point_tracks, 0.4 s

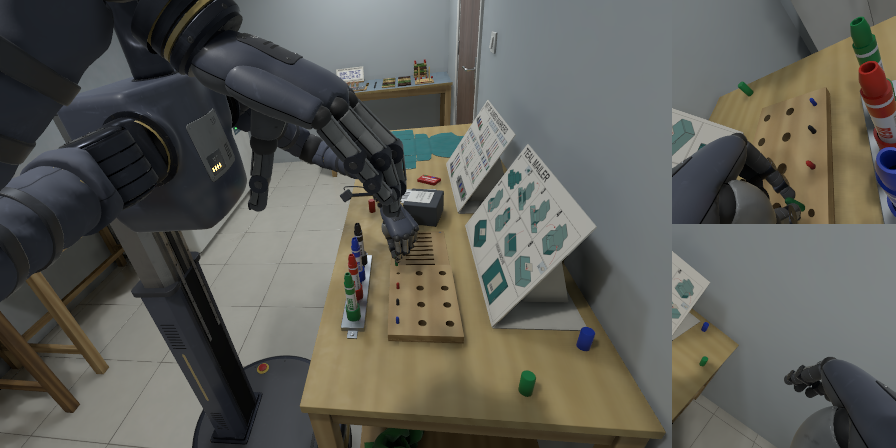R -13 -26 312, 13 85 52, 98 -5 -17, 96, tips 15 -12 123, 21 106 124, 4 106 125, -13 107 122, -28 104 102. L 158 84 934, 13 85 52, -36 -44 82, 0, tips 15 -37 124, 17 -55 126, 6 -43 69, -10 -40 61, -21 -40 55. Base. Camera 657, -13 -85 -52
0: (293.8, 40.8, 0.250)
1: (257.4, 197.8, 0.322)
2: (387.7, 189.2, 0.302)
3: (0.015, -0.012, 0.123)
4: (0.021, 0.106, 0.124)
5: (0.004, 0.106, 0.125)
6: (-0.013, 0.107, 0.122)
7: (-0.028, 0.104, 0.102)
10: (393.4, 216.0, 0.872)
11: (393.8, 253.4, 0.943)
12: (397.6, 257.4, 0.926)
13: (0.015, -0.037, 0.124)
14: (0.017, -0.055, 0.126)
15: (0.006, -0.043, 0.069)
16: (-0.010, -0.040, 0.061)
17: (-0.021, -0.040, 0.055)
base: (0.000, 0.000, 0.000)

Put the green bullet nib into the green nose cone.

0: (293.8, 40.9, 0.249)
1: (257.3, 197.9, 0.322)
2: (387.7, 189.3, 0.302)
10: (377.9, 199.3, 0.808)
11: (380.0, 241.1, 0.877)
12: (384.0, 245.1, 0.860)
13: (0.016, -0.048, 0.121)
14: (0.018, -0.045, 0.122)
15: (0.006, -0.043, 0.065)
16: (-0.010, -0.040, 0.058)
17: (-0.021, -0.040, 0.052)
